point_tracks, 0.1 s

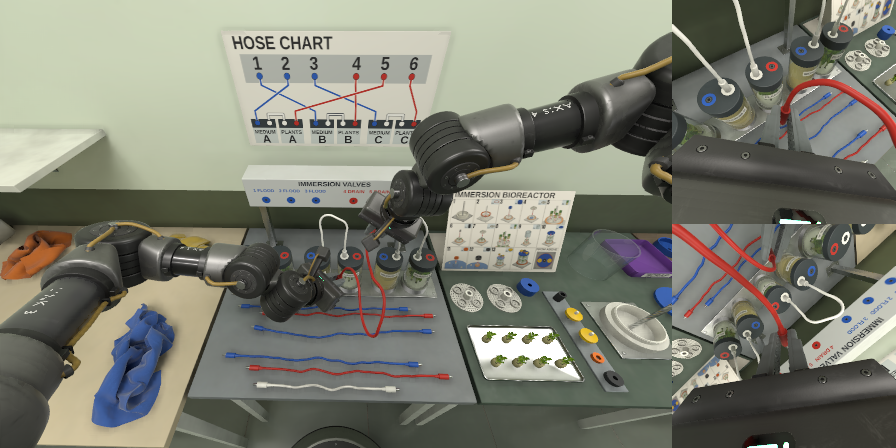R 87 19 579, -21 32 92, -85 -52 -1, 12. L 3 146 650, 46 5 88, 70 59 -40, 12. Base. Head 0 45. Camera 783, 0 -71 -70
0: (394.3, 212.8, 0.468)
1: (378.0, 234.9, 0.579)
2: (366.4, 227.7, 0.579)
10: (311.1, 286.7, 0.544)
11: (340.6, 282.9, 0.643)
12: (332.1, 274.6, 0.656)
base: (0.000, 0.000, 0.000)
head: (-0.001, 0.782)

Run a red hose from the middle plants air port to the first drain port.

0: (398.9, 190.7, 0.481)
1: (375.3, 214.3, 0.590)
2: (368.0, 210.5, 0.587)
10: (322.4, 282.4, 0.553)
11: (350.5, 271.2, 0.651)
12: (344.5, 266.7, 0.660)
